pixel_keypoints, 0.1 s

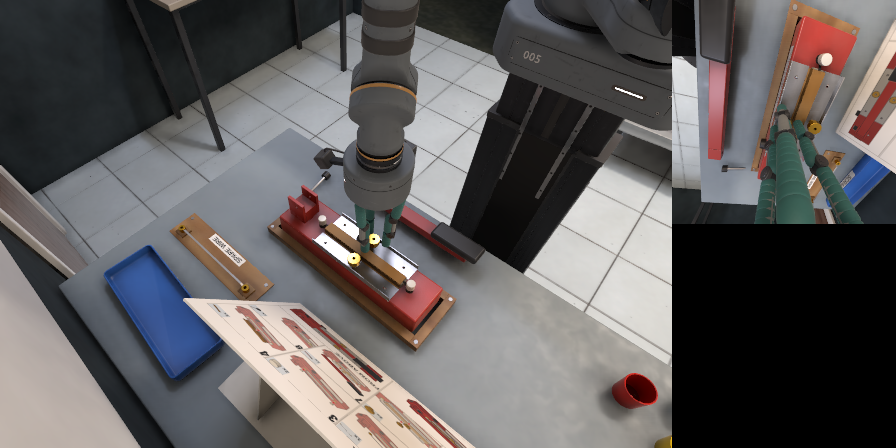R 67 25 700, 4 60 80, 27 77 -58, 30. Base. Camera 665, -3 -59 -80

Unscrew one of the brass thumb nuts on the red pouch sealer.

R540452500534502500541536499 B500500500
